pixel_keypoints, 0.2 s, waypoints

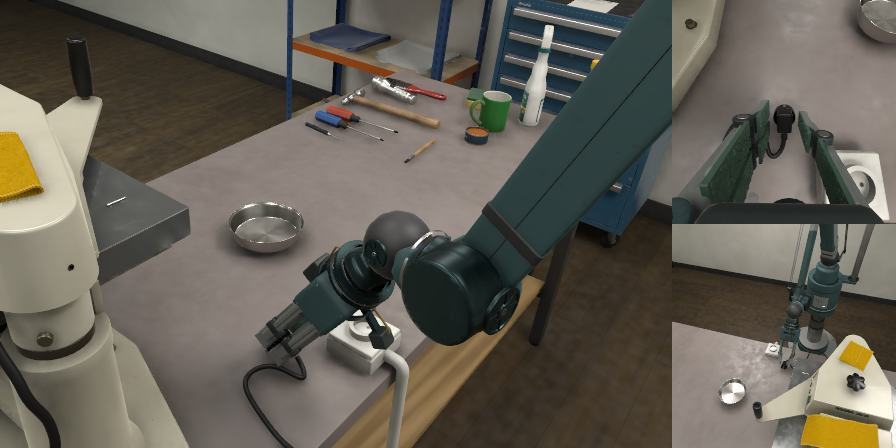R -75 171 993, -49 48 73, 61 -41 68, 45. Camera 739, 5 -84 -54

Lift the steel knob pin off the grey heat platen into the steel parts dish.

R487617500436680498465644501
